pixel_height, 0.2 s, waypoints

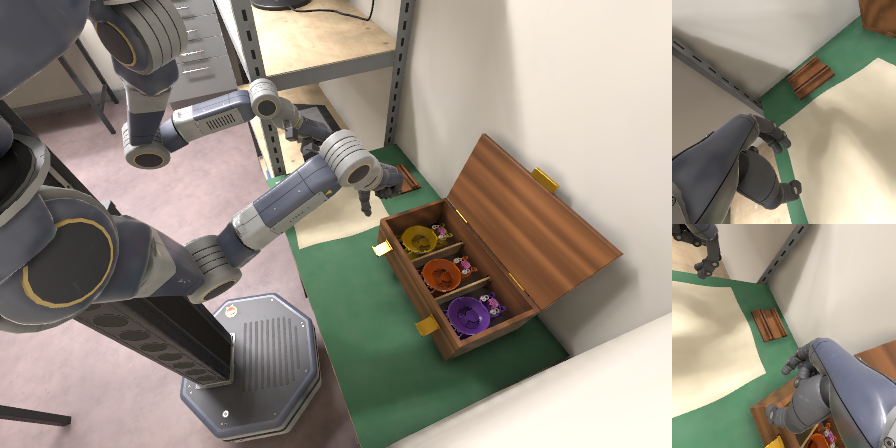R 75 525 467, 8 100 -5, 56 0 83, 29, tips 15 17 124, 15 77 125, 6 43 74, -9 40 66, -21 39 60. L -62 582 686, 0 100 0, -92 0 -38, 45, tips 15 -17 124, 24 -77 125, 6 -77 126, -10 -40 66, -22 -40 59. Base. Camera 656, -2 79 61, 100 3 0

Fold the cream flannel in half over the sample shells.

R356205102504530505499t500501500i500499500m500500500r500499500l501500500 L319159074500500500501t500500500i500500500m500500500r500500500l500500499 B500500500
